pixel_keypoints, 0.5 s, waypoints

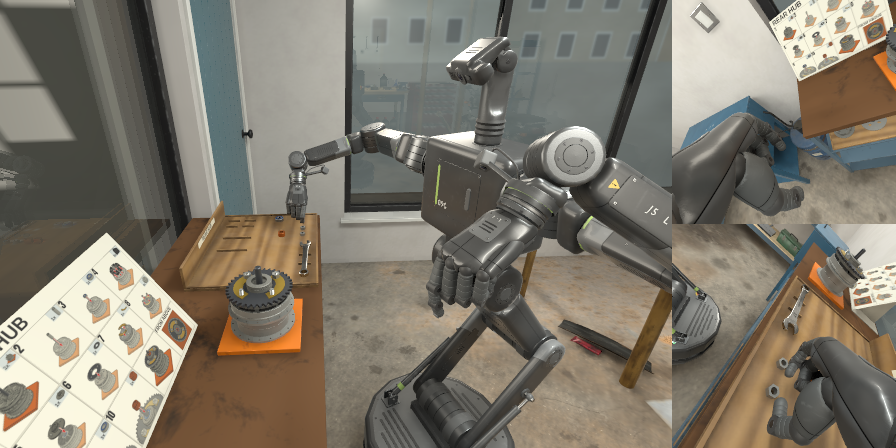R -125 -11 1368, 0 91 42, 3 42 -91, 16, tips 17 25 106, 17 69 108, 7 44 74, -10 40 66, -21 39 60. L 170 108 505, 0 90 43, 93 -16 34, 33, tips 15 -14 124, 15 -80 125, 6 -43 74, -10 -40 66, -21 -39 60. Base. Camera 617, 0 -90 -43

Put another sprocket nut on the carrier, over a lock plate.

R465463509466503512466511505t500500500i499500500m500499499r500500500l500500500 L635500499635610498607622501t499500500m500500500r500500500l500500500 B500500500
